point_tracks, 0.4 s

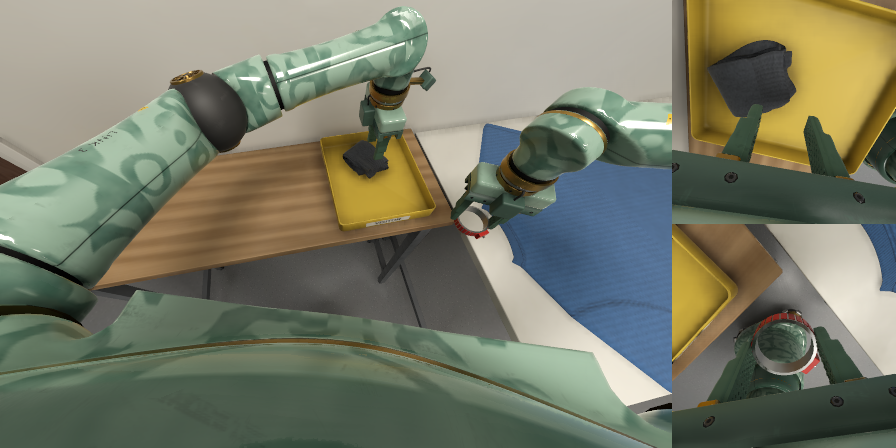R 277 -13 450, 0 46 89, 95 28 -14, 60. L 92 -183 524, -1 40 92, 20 90 -39, 44. Base. Camera 504, 0 -45 -89
0: (515.8, 178.8, 0.343)
1: (452.5, 211.2, 0.455)
2: (494.1, 222.1, 0.444)
10: (385.4, 98.1, 0.414)
11: (378.3, 155.4, 0.512)
12: (370.8, 134.4, 0.537)
base: (0.000, 0.000, 0.000)

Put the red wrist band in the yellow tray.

0: (455.0, 146.6, 0.383)
1: (411.4, 183.8, 0.496)
2: (446.7, 192.7, 0.485)
10: (339.3, 92.7, 0.392)
11: (341.8, 155.4, 0.486)
12: (335.7, 134.6, 0.514)
